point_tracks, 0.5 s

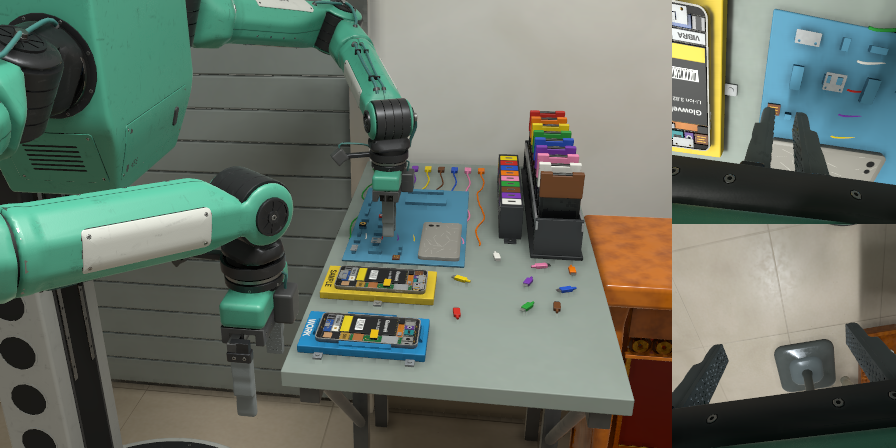R -85 170 882, 3 91 42, 18 -41 89, 110. L 99 6 1436, 3 91 41, 18 -41 90, 17. Base. Camera 666, -3 -91 -41
0: (253.6, 279.5, 0.832)
1: (244.7, 406.7, 0.824)
2: (275.0, 340.2, 0.940)
10: (388.1, 165.7, 1.387)
11: (389.4, 222.2, 1.453)
12: (387.0, 230.4, 1.419)
base: (0.000, 0.000, 0.000)

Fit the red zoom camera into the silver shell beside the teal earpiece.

0: (253.6, 279.3, 0.833)
1: (244.7, 406.4, 0.825)
2: (275.0, 340.0, 0.941)
10: (380.7, 145.1, 1.513)
11: (382.1, 197.8, 1.580)
12: (379.7, 204.8, 1.546)
